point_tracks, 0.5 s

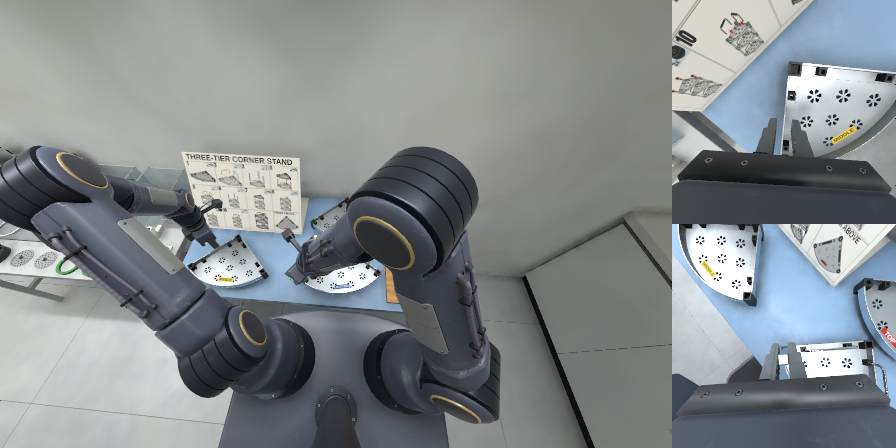R -112 134 692, -33 27 91, 64 -65 42, 11. L -437 65 799, 0 55 84, 65 63 -42, 20. Base. Camera 784, 0 -55 -84
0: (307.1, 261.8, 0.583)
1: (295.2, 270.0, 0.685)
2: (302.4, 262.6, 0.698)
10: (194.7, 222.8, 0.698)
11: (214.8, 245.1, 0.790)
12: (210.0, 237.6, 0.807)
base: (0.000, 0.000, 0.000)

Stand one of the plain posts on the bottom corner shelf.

0: (307.3, 261.7, 0.583)
1: (293.7, 271.7, 0.682)
2: (304.1, 260.9, 0.701)
10: (194.8, 222.8, 0.698)
11: (214.8, 245.1, 0.790)
12: (210.1, 237.5, 0.807)
